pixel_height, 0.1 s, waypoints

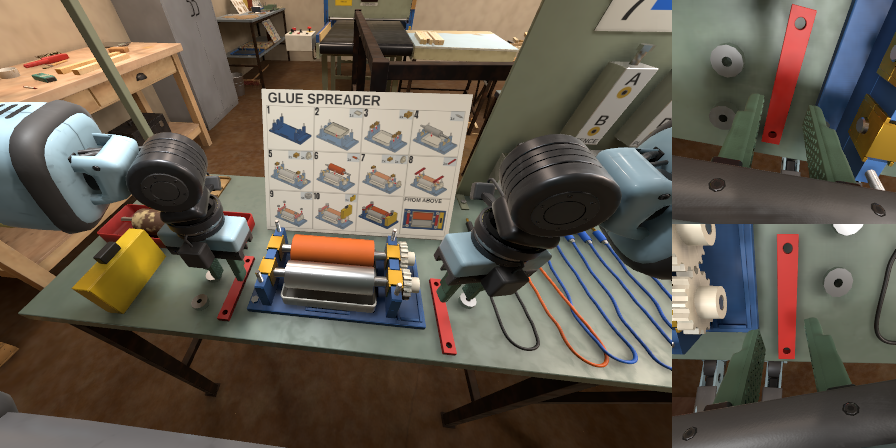R 188 341 185, -3 100 4, 99 2 13, 33. L -191 367 238, 0 100 0, 99 0 -10, 33. Base. Head 6 46. Camera 427, 0 72 70, 100 0 0

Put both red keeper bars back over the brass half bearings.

R452298063497521497500 L228271060499501500500 B500501499 E498500
